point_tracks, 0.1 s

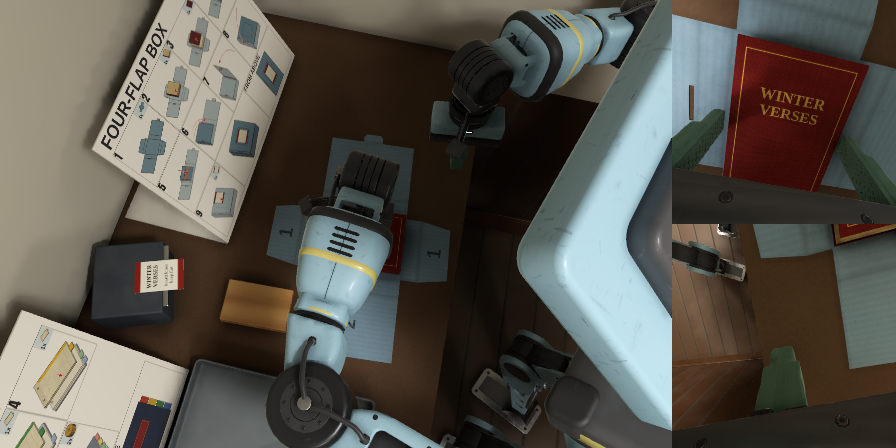R 211 -110 991, 2 51 86, -99 -11 9, 0. L 42 18 972, -2 37 93, 15 -92 37, 110. Base. Camera 943, 3 -38 -93
0: (468.2, 113.5, 0.888)
1: (461.5, 160.4, 0.990)
2: (450.0, 159.3, 0.992)
10: (363.9, 205.0, 0.861)
11: (364.5, 199.1, 0.996)
12: (354.1, 269.2, 0.948)
base: (0.000, 0.000, 0.000)

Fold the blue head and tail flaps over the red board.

0: (468.3, 113.5, 0.888)
1: (461.8, 160.5, 0.990)
2: (449.9, 159.2, 0.992)
10: (356.3, 198.7, 0.846)
11: (360.3, 199.6, 0.978)
12: (342.2, 259.2, 0.935)
